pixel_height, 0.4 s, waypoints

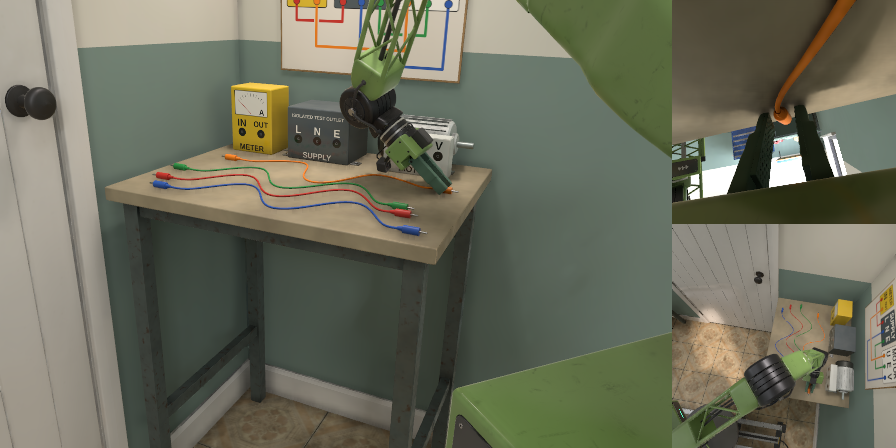R 233 329 1079, 68 67 -32, 42 0 91, 24. Base. Camera 336, 1 35 94, 100 -3 0

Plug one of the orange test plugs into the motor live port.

R446189007500499500477 B500500500
